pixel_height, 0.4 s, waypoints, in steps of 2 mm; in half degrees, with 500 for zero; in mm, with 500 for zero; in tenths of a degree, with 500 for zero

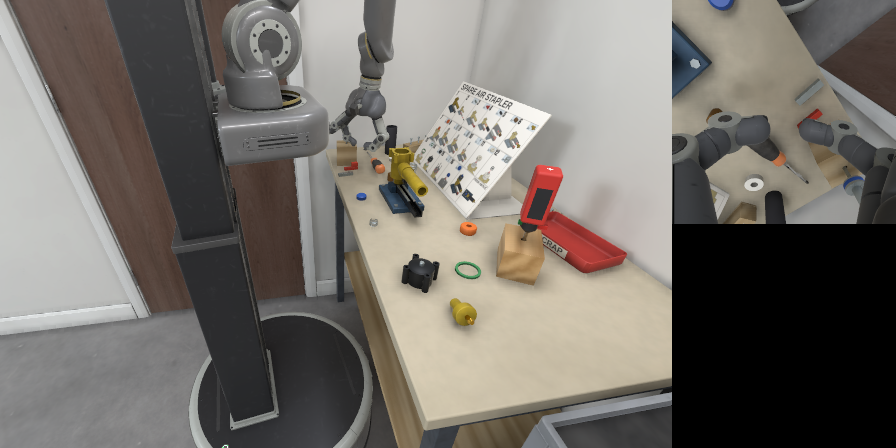R 69 361 995, -12 99 6, -85 -14 50, 25, tips 0 -24 158, 30 121 160, 0 24 160, -30 121 160. Base. Camera 1295, -1 54 84, 100 1 0

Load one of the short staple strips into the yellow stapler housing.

R359147466496533501494t500502499i500503497m500492498r500503497 B500500500
